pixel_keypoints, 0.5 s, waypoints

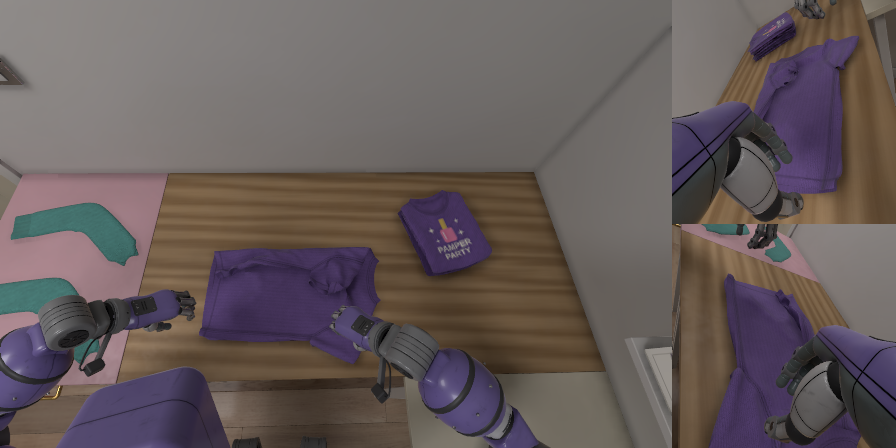R 30 252 745, -3 46 89, -78 -57 27, 33, tips 15 23 125, 21 71 125, 4 71 125, -13 72 122. L -360 219 754, -3 46 89, -86 45 -25, 33, tips 15 -23 124, 21 -71 126, 4 -71 126, -13 -71 122. Base. Camera 903, 3 -46 -89

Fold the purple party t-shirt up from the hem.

R512681591519698583497682575t500500500i500499500m500500500r500500500 L356644598364658593383658576t500500500i500500500m500500500r500500500 B500500500
